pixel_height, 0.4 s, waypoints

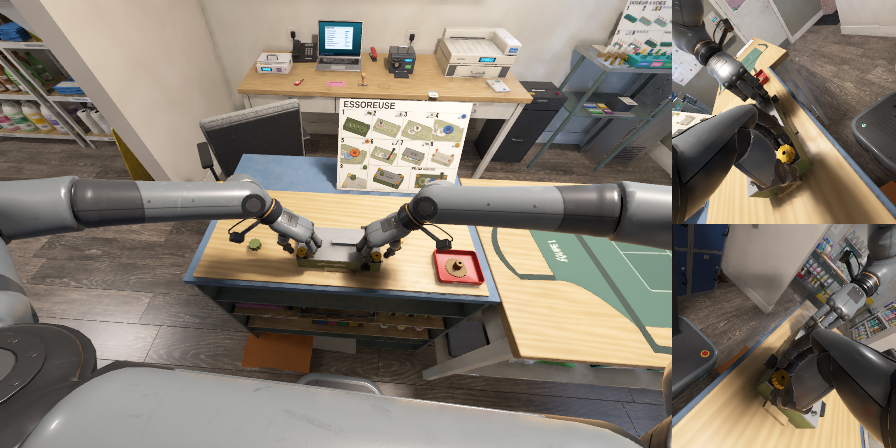R 111 561 318, 1 100 1, -100 1 -8, 33, tips 17 22 123, 26 71 124, 6 72 125, -13 40 67. L -96 562 332, -1 100 0, -99 -1 11, 34, tips 17 -22 123, 26 -72 124, 6 -72 124, -13 -40 66. Base. Head 6 53. Camera 643, 0 80 60, 100 0 0

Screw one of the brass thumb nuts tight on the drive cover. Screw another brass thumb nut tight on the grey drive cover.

R376254083498435500500t500500500i500500500m500501500r500500500 L300250082501436500501t500500500i500501500m500500500r500500500
